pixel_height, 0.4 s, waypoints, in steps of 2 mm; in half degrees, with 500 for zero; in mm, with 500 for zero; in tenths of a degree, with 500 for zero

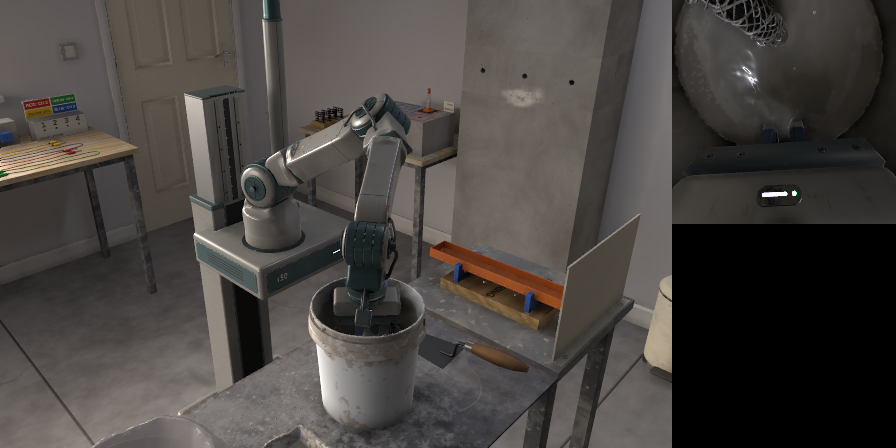R 42 641 846, 1 99 12, -100 1 2, 11. Base. Camera 1567, -1 42 91, 100 2 0

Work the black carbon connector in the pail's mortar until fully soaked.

R366346463500500500489 B500500500
